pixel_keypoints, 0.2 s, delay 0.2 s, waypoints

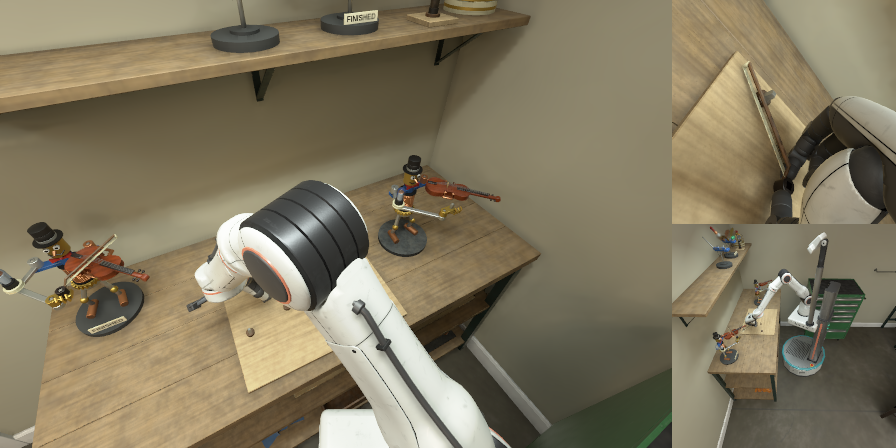R -205 190 916, 36 60 71, -29 -66 70, 4, tips 24 47 154, 26 83 156, 9 62 97, -14 57 87, -30 57 79. Base. Head 0 45. Camera 803, 0 -71 -71

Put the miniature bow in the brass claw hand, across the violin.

R406550468430584475429579468t501504499i501495499m500500494r499502494l500502495 B500500500 E501497
